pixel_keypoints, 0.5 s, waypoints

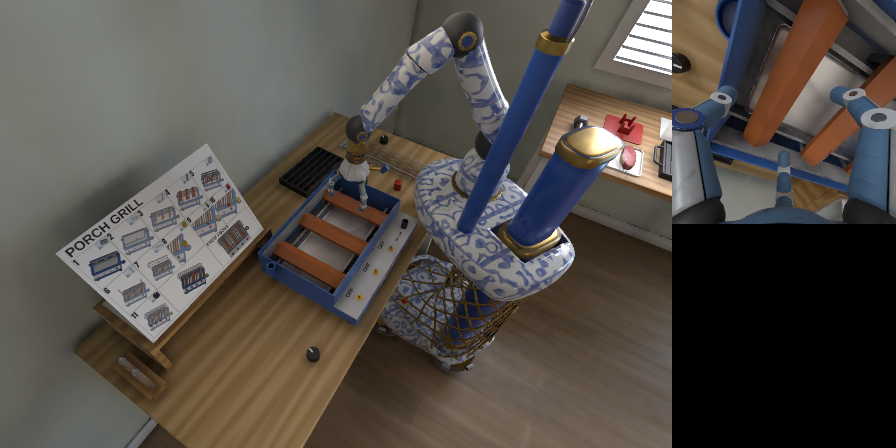R 53 -97 1194, -3 64 77, -55 63 -55, 114, tips 0 -65 147, 56 32 147, -56 32 147. Base. Camera 1020, 3 -63 -77

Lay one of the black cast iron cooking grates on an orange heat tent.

R498372547517408528477422560t500497500i504502500m497502500 B500500500
